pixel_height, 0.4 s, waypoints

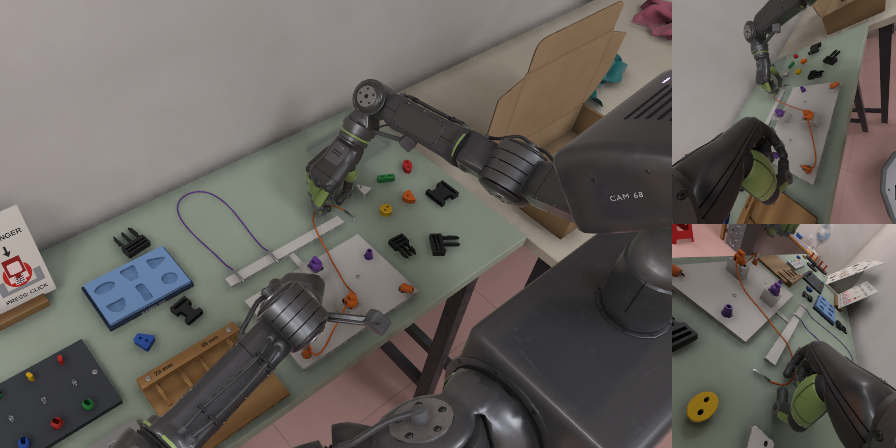R 61 905 865, 0 100 -5, -71 -3 -71, 6, tips 17 32 106, 18 62 108, 7 43 74, -10 40 66, -22 39 60. L 18 819 536, 0 100 4, -5 4 -100, 0, tips 17 -40 106, 20 -52 107, 7 -44 68, -10 -42 61, -22 -40 55. Base. Camera 901, 6 74 67, 100 -8 0

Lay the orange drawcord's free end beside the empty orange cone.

R332207000500500500496t500503500i500496500m500500500r500500500l500500500 L306326082501500501500t501499499i500502499m500500499r500500500l501500499 B500500500
